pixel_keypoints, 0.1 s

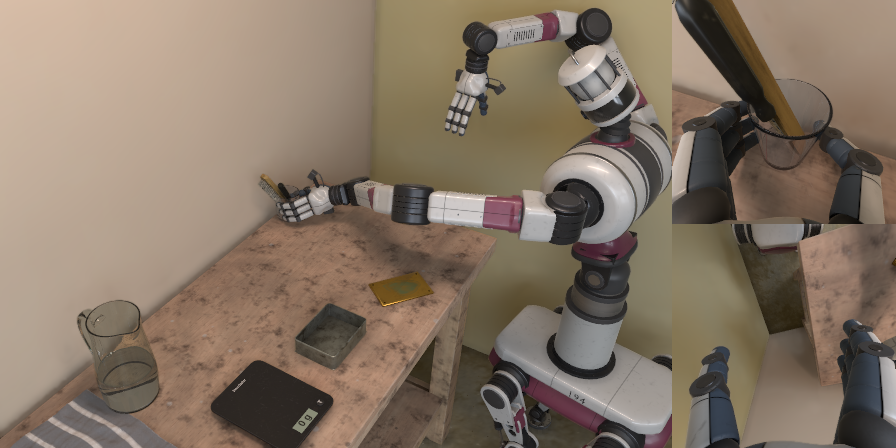R 378 -297 1871, 0 82 58, -67 43 -60, 126, tips 0 -75 145, 23 74 147, 0 74 147, -23 74 147. L -142 -60 1984, -91 14 40, 26 -56 79, 63, tips 0 44 145, 23 -37 147, 0 -38 147, -23 -36 146. Camera 1144, 0 -82 -58

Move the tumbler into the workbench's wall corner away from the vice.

L488458499455459496448477502t500477496i500514498m500512498r500514498
